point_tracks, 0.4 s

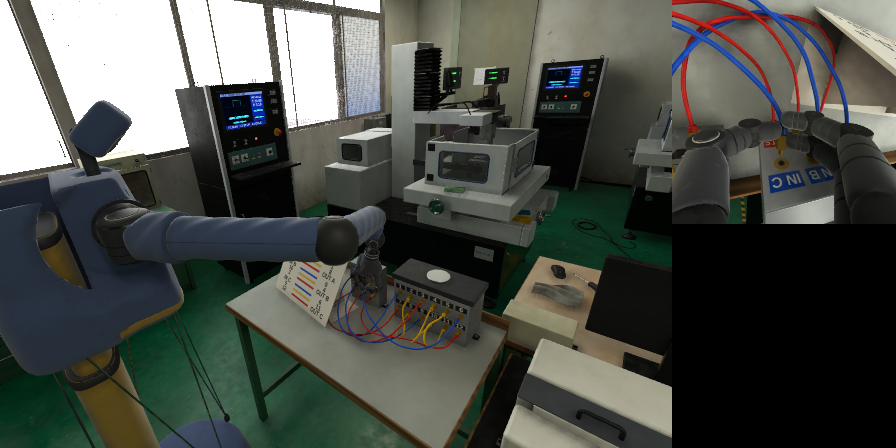R 124 271 1375, -8 81 57, -73 -44 52, 1, tips 0 -14 160, 15 5 160, -15 13 162. Base. Camera 1787, -7 -91 -40
0: (368.2, 265.9, 1.306)
1: (366.1, 288.1, 1.369)
2: (362.2, 285.4, 1.380)
3: (0.000, -0.014, 0.160)
4: (0.015, 0.005, 0.160)
5: (-0.015, 0.013, 0.162)
base: (0.000, 0.000, 0.000)

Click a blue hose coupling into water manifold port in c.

0: (369.3, 264.6, 1.311)
1: (367.1, 286.6, 1.375)
2: (363.3, 284.1, 1.385)
3: (0.000, 0.002, 0.150)
4: (0.015, -0.004, 0.154)
5: (-0.015, -0.003, 0.153)
